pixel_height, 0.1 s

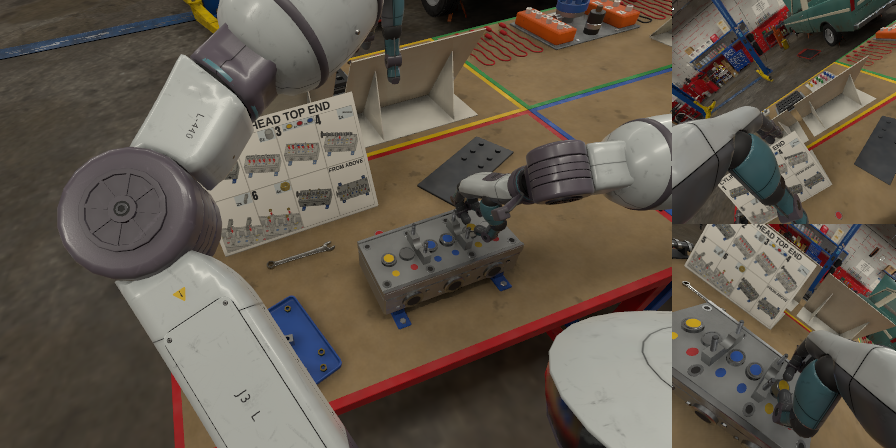R 232 632 548, 0 100 0, -43 0 90, 7, tips 25 38 133, 27 75 136, 9 55 81. L 44 314 687, 0 100 0, 33 0 -95, 119, tips 22 14 152, 30 -130 154, 6 -130 154. Base. Camera 752, -7 73 68, 100 9 0

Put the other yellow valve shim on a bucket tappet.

R471227117500500500493t500503499i500497499m500500500 L376055437 B500500500
